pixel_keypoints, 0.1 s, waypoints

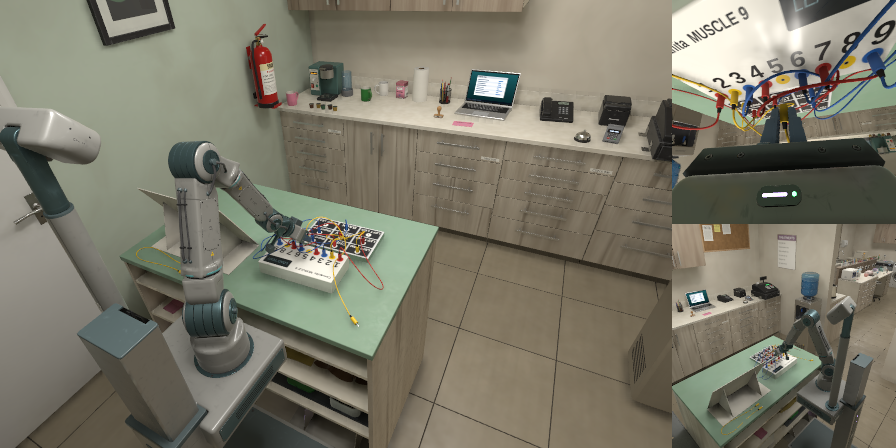R -108 50 1428, 46 30 84, -77 -34 54, 12. Base. Camera 996, -6 -81 -58

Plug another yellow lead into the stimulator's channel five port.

R451513510471528512468525507 B500500500
